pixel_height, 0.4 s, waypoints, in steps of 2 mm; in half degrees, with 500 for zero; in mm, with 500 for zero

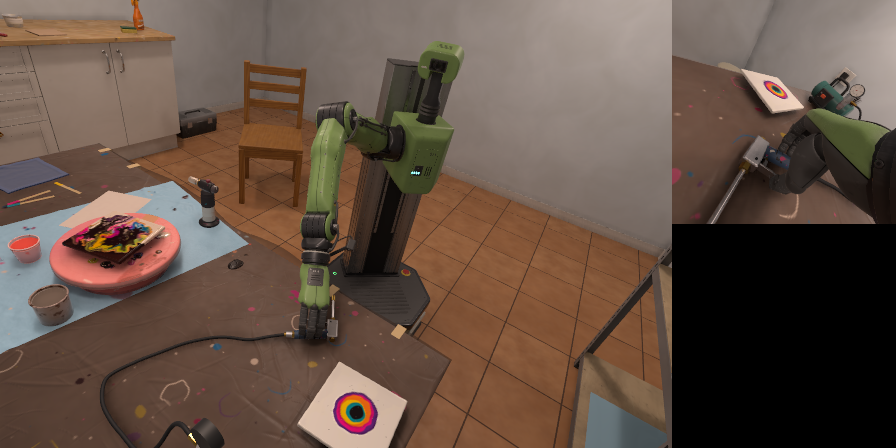R 44 655 555, -1 99 -14, 3 -14 -99, 38, tips 14 18 125, 21 71 126, 4 72 126, -12 70 121. Camera 1431, 8 56 83, 99 -14 0

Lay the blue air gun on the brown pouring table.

R314323390500499500536t500480499i500524499m500523500r500525500
